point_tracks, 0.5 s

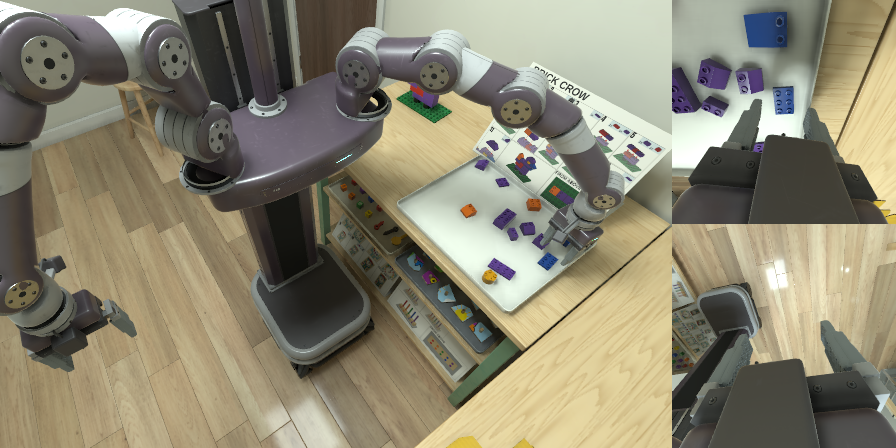R -407 206 642, 2 60 80, -83 45 -32, 94. L 560 66 949, 3 61 79, 44 70 -56, 58. Base. Camera 866, -2 -60 -80
0: (54.4, 315.4, 0.546)
1: (131.1, 325.4, 0.660)
2: (62.2, 362.4, 0.624)
10: (579.2, 219.9, 0.853)
11: (568.2, 260.7, 0.927)
12: (544.4, 237.9, 0.970)
base: (0.000, 0.000, 0.000)

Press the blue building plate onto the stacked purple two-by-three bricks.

0: (54.4, 315.2, 0.546)
1: (131.1, 325.3, 0.660)
2: (62.2, 362.3, 0.624)
10: (581.1, 220.4, 0.852)
11: (571.1, 258.9, 0.930)
12: (542.7, 239.2, 0.966)
